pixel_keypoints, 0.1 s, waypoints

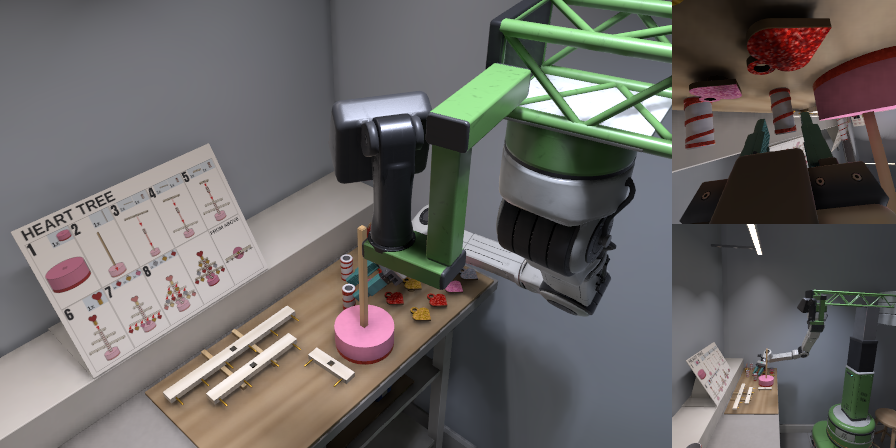R 47 141 1348, -76 63 17, 27 55 -79, 43. Base. Camera 962, -4 -81 -58

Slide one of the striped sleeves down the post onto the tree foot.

R556552502510588502518615502 B500500500
